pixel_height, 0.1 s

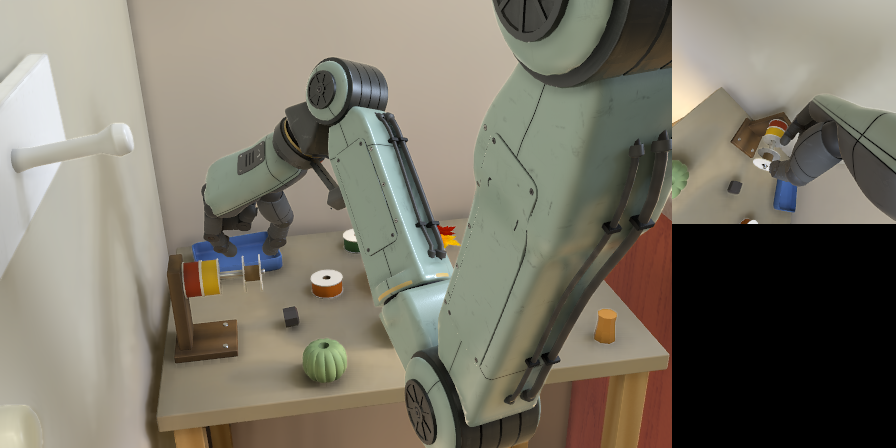R -133 455 877, -5 91 41, -100 -3 -5, 17, tips 20 31 149, 20 81 150, 8 52 90, -13 48 80. Camera 613, -2 44 90, 100 5 0

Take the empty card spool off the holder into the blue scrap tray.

R247247155501493497501t500500500i499500500m500500500r500500501
